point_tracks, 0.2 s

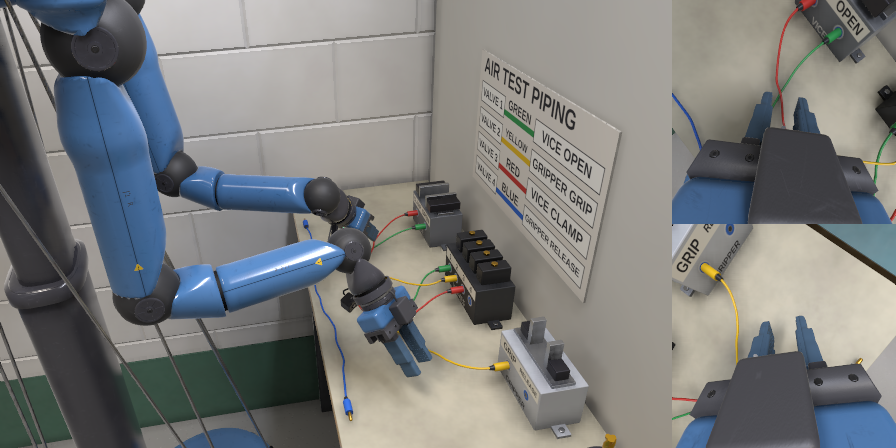R 136 233 962, 52 85 11, -57 44 -69, 30. L 70 19 1335, 44 33 83, 81 26 -53, 30. Base. Camera 770, -5 -86 -51
0: (379.3, 301.7, 0.950)
1: (422.6, 352.0, 0.980)
2: (408.3, 370.1, 0.945)
10: (342.9, 213.2, 1.235)
11: (374.1, 233.9, 1.321)
12: (356.1, 228.2, 1.348)
base: (0.000, 0.000, 0.000)

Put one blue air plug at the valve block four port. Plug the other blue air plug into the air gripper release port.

0: (363.5, 300.6, 0.962)
1: (405.4, 356.7, 0.975)
2: (385.0, 371.9, 0.947)
10: (331.4, 207.5, 1.266)
11: (356.8, 225.3, 1.365)
12: (337.4, 222.0, 1.383)
